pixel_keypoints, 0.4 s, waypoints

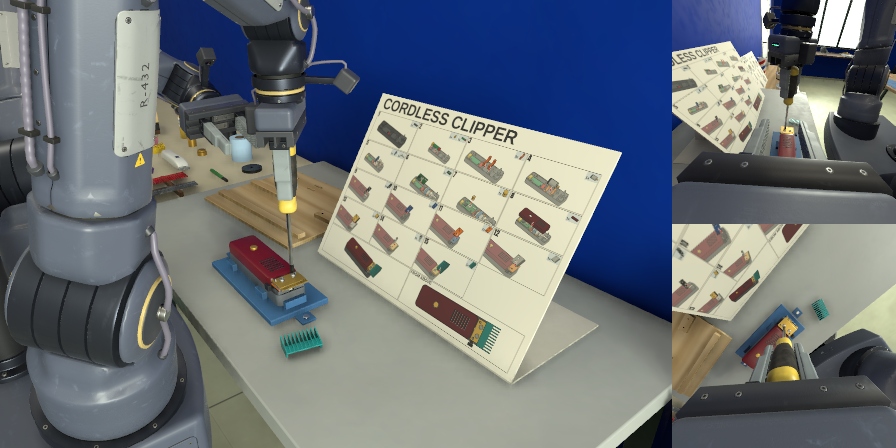R -67 -53 734, 3 90 44, -9 44 -89, 29. L -153 -130 853, 56 57 -60, -82 28 -50, 42. Base. Camera 469, -3 -90 -44

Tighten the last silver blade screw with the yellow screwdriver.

R443311501443437486458445518 L373329500 B500500500
